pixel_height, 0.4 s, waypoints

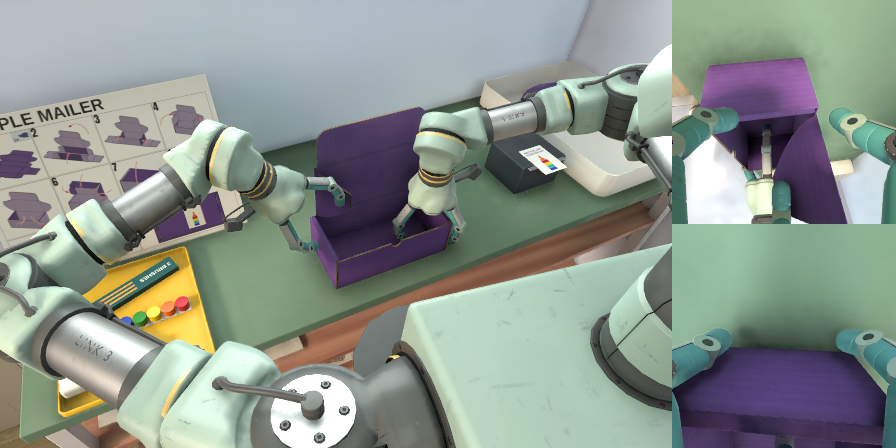R 185 642 606, 6 99 13, -10 14 -98, 94, tips 0 -56 146, 48 28 146, -46 27 146. L -37 542 532, 48 81 33, -74 17 66, 85, tips 0 50 147, 44 -25 146, -43 -28 146. Base. Camera 665, 0 73 69, 100 0 0

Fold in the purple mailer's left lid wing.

R424229009502501495518t500501500i500499500m473512497 L319194124529500512502t500500500i500500500m496500501 B500500500
